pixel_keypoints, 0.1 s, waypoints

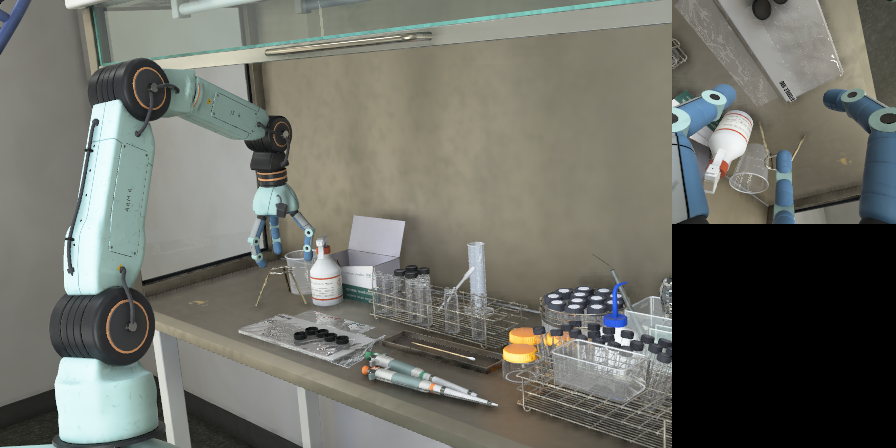R -113 63 1639, 9 96 26, -95 0 31, 87, tips 0 -57 147, 42 24 146, -42 24 146. Camera 536, -9 -98 -20

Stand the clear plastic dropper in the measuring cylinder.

R471458487501543488455543486t500511500i498498500m502498500
